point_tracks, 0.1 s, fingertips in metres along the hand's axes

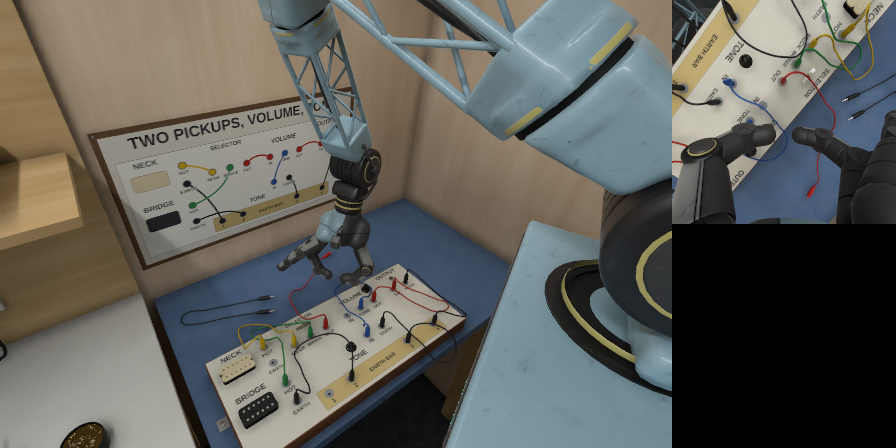R 0 130 836, -15 91 38, -95 -24 20, 19, tips 0 -22 158, 30 126 156, 0 20 160, -30 125 157. Base. Camera 724, 2 -81 -59
0: (342.7, 232.3, 0.790)
1: (342.7, 280.5, 0.832)
2: (327.0, 276.1, 0.840)
3 thumb: (0.000, -0.022, 0.158)
4 index: (0.030, 0.126, 0.156)
5 middle: (0.000, 0.020, 0.160)
6 ring: (-0.030, 0.125, 0.157)
base: (0.000, 0.000, 0.000)

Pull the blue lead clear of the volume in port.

0: (340.8, 237.3, 0.791)
1: (343.4, 280.9, 0.849)
2: (327.6, 277.8, 0.853)
4 index: (0.030, 0.124, 0.157)
5 middle: (0.000, 0.021, 0.160)
